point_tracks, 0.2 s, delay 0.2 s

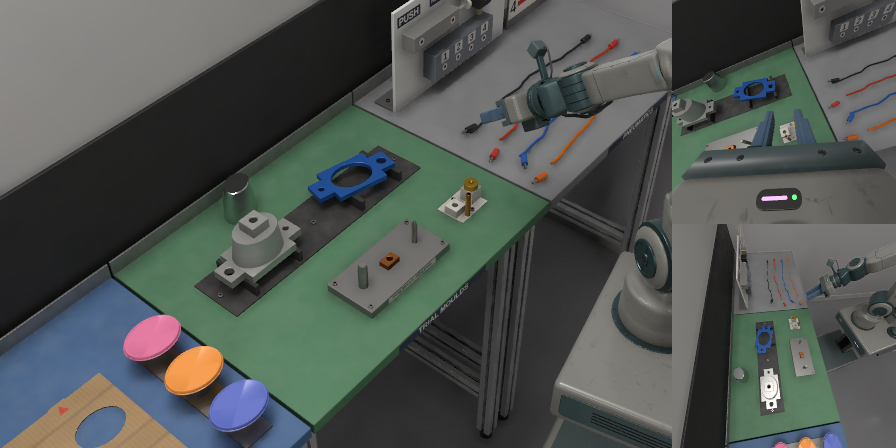R 291 -200 1728, -51 10 86, 81 -30 51, 28. Base. Camera 1307, -6 -72 -69
0: (538.7, 100.2, 1.625)
1: (484.1, 117.0, 1.716)
2: (502.7, 110.6, 1.740)
base: (0.000, 0.000, 0.000)

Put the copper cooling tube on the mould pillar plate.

0: (525.2, 110.6, 1.636)
1: (476.8, 129.1, 1.734)
2: (496.8, 122.4, 1.754)
base: (0.000, 0.000, -0.001)
